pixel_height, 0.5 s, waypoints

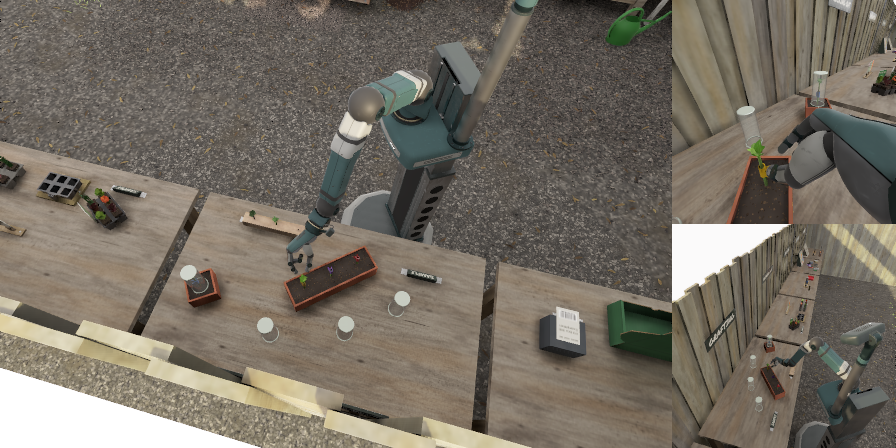R -91 1223 456, 11 72 -69, -99 0 -16, 11, tips 15 28 124, 16 66 126, 6 42 72. Base. Camera 1376, 2 89 46, 100 -2 0

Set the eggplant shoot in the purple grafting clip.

R300267168500500500501t500500500i500500500m500501501 B500500500
